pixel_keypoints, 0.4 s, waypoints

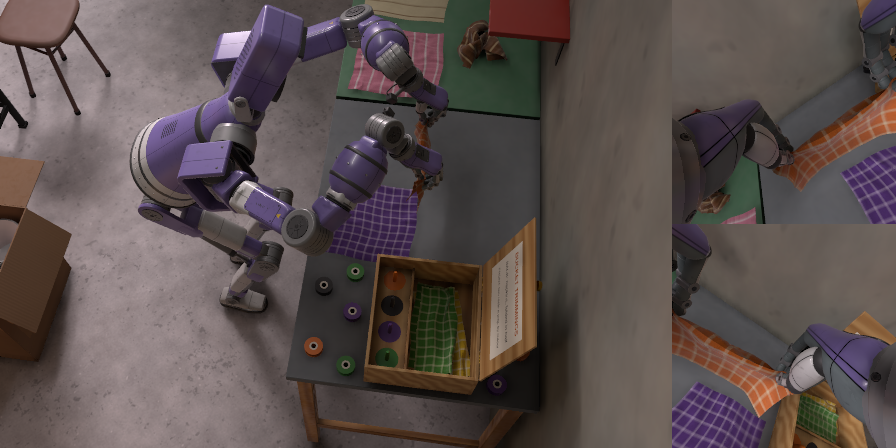R 218 -116 1811, 1 49 87, 99 11 -8, 0, tips 16 42 123, 21 56 125, 5 55 124, -13 52 122. L 243 -267 1897, 1 49 87, -99 -12 7, 0, tips 15 -36 126, 20 -49 125, 5 -48 124, -13 -48 122. Base. Camera 2583, -1 -49 -87

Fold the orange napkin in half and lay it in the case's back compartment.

R600419481590459482598460482t500506498i500494498m500500500r500500500 L605330483596372484603374483t502483494i499508497m500501500r500499500 B500501500
